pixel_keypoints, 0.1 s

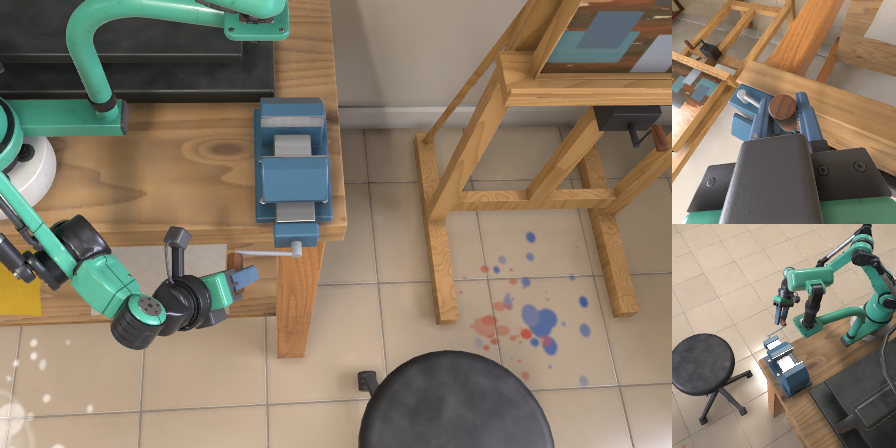R -116 64 786, 39 -16 91, -88 24 42, 21. Camera 1671, 8 -40 -91

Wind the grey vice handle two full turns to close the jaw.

R355597437431551446405562445
